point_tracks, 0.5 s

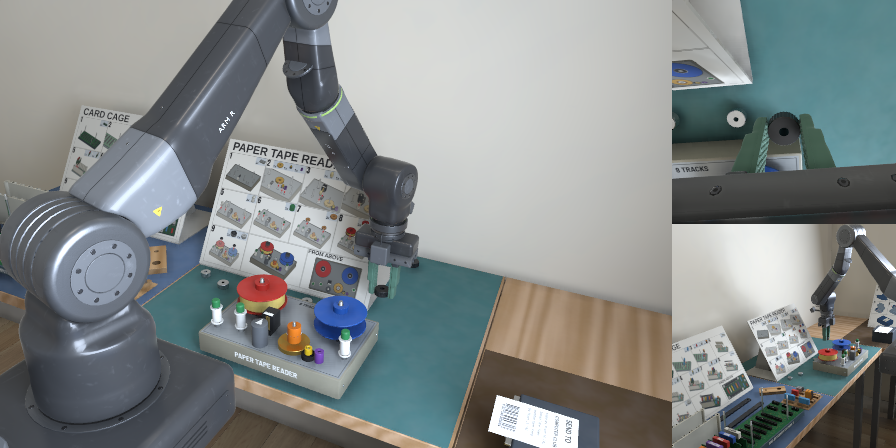R 90 125 1051, -4 90 44, 91 21 -35, 29. Base. Camera 1389, 4 -90 -43
0: (386.3, 232.5, 0.999)
1: (369.7, 284.7, 1.060)
2: (393.3, 290.9, 1.043)
base: (0.000, 0.000, 0.000)

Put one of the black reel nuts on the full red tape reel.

0: (352.8, 205.6, 0.972)
1: (344.5, 264.4, 1.021)
2: (354.6, 263.2, 1.027)
